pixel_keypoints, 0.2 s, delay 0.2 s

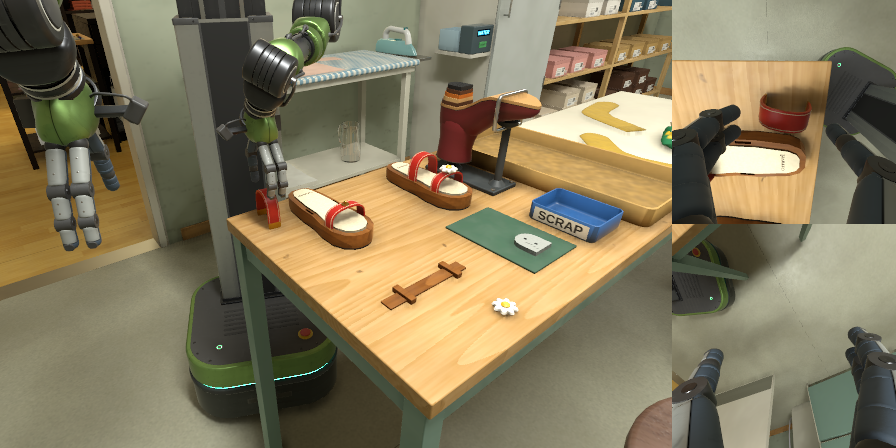R -292 -23 536, 1 87 50, 21 49 -85, 126, tips 0 -75 146, 12 74 147, -12 74 147. L -144 -84 887, 2 90 43, -53 -35 77, 90, tips 0 54 145, 12 -53 146, -12 -54 147. Base. Camera 455, -1 -87 -50

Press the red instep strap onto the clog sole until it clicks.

R231325499 L426388517423456522441486530t500498500i500501500m500503500 B500500500
